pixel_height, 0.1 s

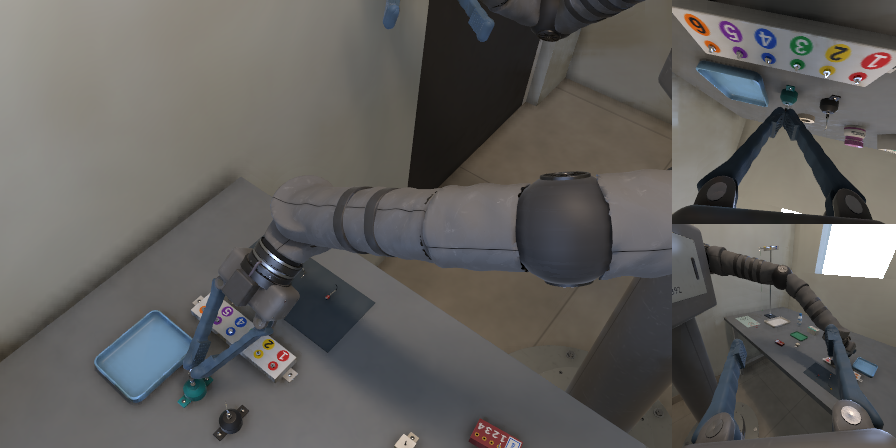R 139 515 785, 11 7 -99, -96 -23 -12, 124. L -184 778 403, -59 65 -48, 70 10 -71, 0. Camera 831, 0 77 64, 100 1 0

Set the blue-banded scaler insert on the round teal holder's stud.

L198365051
